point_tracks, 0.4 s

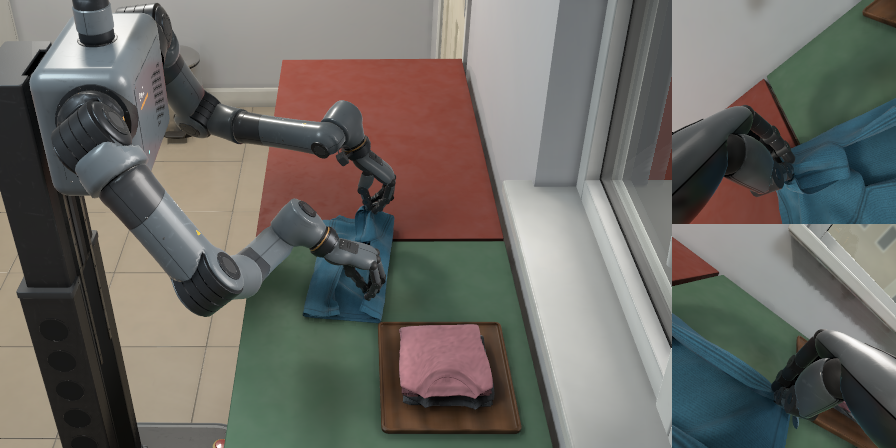R 67 129 1834, 22 81 55, 97 -11 -22, 0, tips 16 41 122, 24 50 125, 6 52 124, -13 48 121. L 80 -41 2005, -19 81 56, -98 -12 -15, 0, tips 17 -43 121, 24 -56 124, 6 -56 124, -13 -52 121. Base. Camera 1224, -1 -81 -58
0: (355.4, 239.2, 1.768)
1: (362.5, 285.8, 1.836)
2: (371.9, 284.9, 1.832)
3: (0.016, 0.041, 0.122)
4: (0.024, 0.050, 0.125)
5: (0.006, 0.052, 0.124)
6: (-0.013, 0.048, 0.121)
10: (381.7, 160.1, 1.937)
11: (366.0, 204.4, 2.003)
12: (374.6, 205.5, 2.006)
13: (0.017, -0.043, 0.121)
14: (0.024, -0.056, 0.124)
15: (0.006, -0.056, 0.124)
16: (-0.013, -0.052, 0.121)
base: (0.000, 0.000, 0.000)

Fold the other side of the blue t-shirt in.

0: (347.0, 242.0, 1.774)
1: (356.8, 288.3, 1.841)
2: (366.1, 287.1, 1.836)
3: (0.020, 0.065, 0.111)
4: (0.023, 0.034, 0.117)
5: (0.006, 0.044, 0.120)
10: (375.0, 165.0, 1.948)
11: (357.7, 208.9, 2.011)
12: (366.2, 210.1, 2.015)
13: (0.020, -0.062, 0.113)
14: (0.023, -0.043, 0.118)
15: (0.006, -0.050, 0.121)
